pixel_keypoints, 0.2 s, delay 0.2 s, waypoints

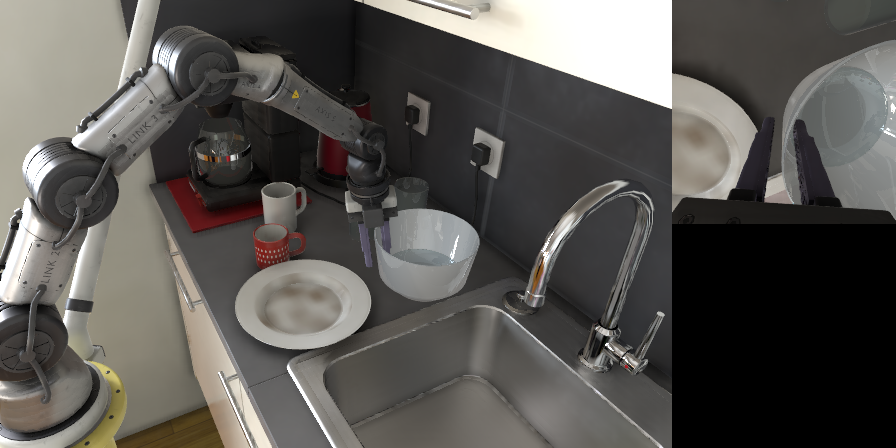R 74 60 962, 14 79 59, 99 -13 -5, 21. Camera 625, 0 -84 -54

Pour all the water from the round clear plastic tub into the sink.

R534467499535550499546548500
